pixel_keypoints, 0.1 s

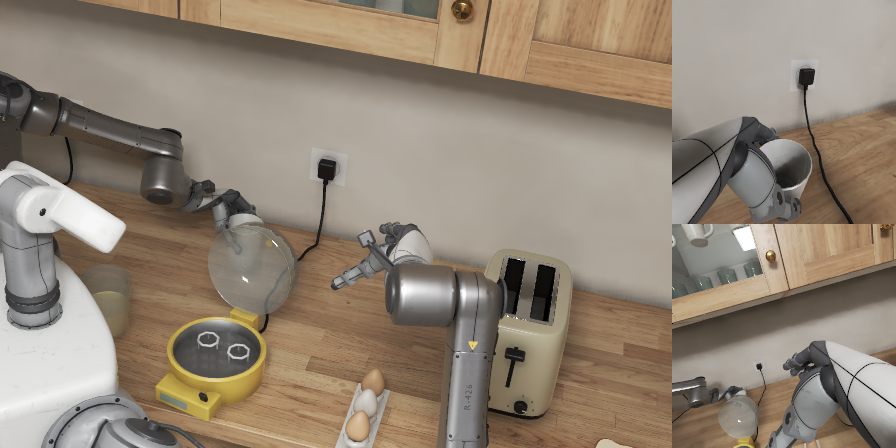R 40 45 1460, -60 14 79, 64 -51 57, 104, tips 9 -10 133, 25 112 135, 7 113 135, -11 113 131. L -185 27 2080, 48 82 32, -33 51 -79, 61, tips 12 -13 134, 26 -90 136, 6 -91 136, -11 -87 131. Camera 2172, 8 -83 -55

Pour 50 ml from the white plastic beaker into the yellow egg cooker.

R578527507497577507549509507 L380446500403531502416505497t499495500i500502500m500501500r500501500
